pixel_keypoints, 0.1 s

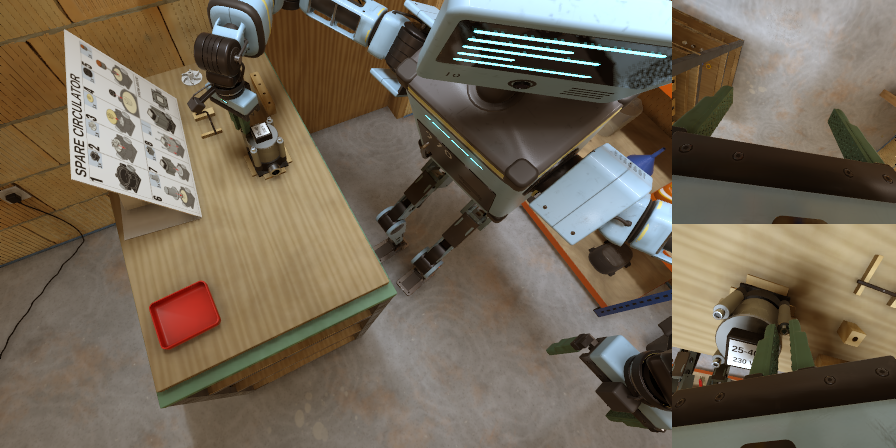R -234 -244 866, -2 42 91, -83 -51 21, 14. L 404 254 562, -3 42 91, 59 74 -32, 110. Base. Camera 838, 3 -41 -91

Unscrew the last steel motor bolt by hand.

R392299499407361497402347502 L808731500 B500500500
